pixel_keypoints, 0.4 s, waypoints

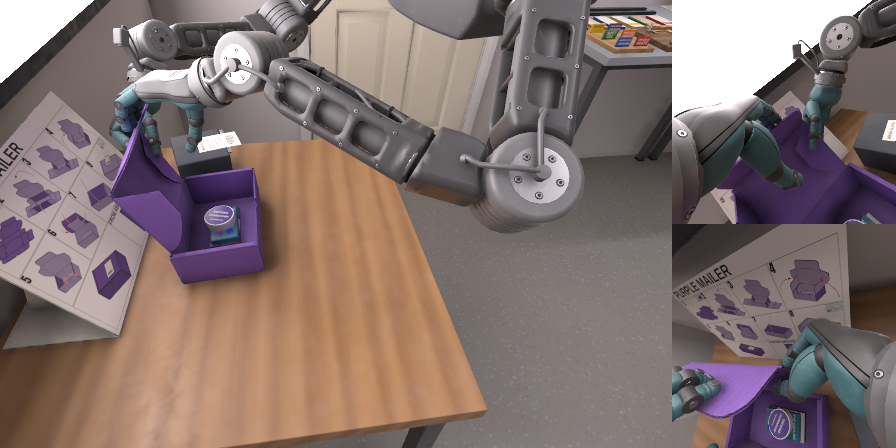R -340 -116 691, 49 84 -22, -81 53 24, 2, tips 12 24 124, 20 40 122, 4 43 122, -12 48 119. L -272 -147 615, -42 58 70, 87 47 14, 78, tips 15 -2 124, 20 -97 125, 3 -92 125, -13 -92 122. Base. Camera 1275, 2 -72 -69

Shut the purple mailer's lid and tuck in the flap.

R292326506318401510311409508t502535487i500498499m502487491r500500500 L376323577369416567323363546t500500500i501512501m501501500r500500500 B500500500
